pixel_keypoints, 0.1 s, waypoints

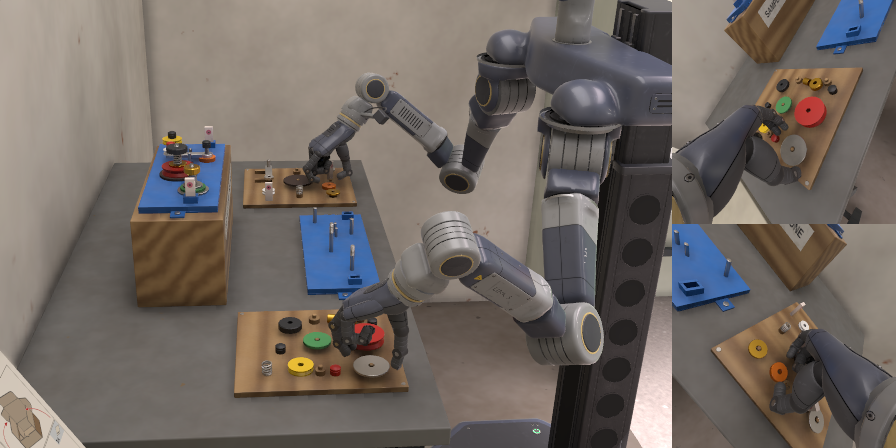R -18 -95 1917, -1 92 40, -91 16 -39, 26, tips 16 18 106, 16 75 107, 6 44 75, -10 40 66, -22 39 60. L 53 187 1221, -2 92 40, 86 22 -46, 62, tips 15 -8 124, 24 -86 125, 6 -85 125, -10 -40 66, -21 -39 59. Base. Camera 693, 2 -92 -40

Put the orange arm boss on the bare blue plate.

R492368502498441502483445503t500500500i499500500m500500499r500500500l500500500 L538590503558710505512687502t500500500i500500500m500500500r500500500l501500500 B501499500
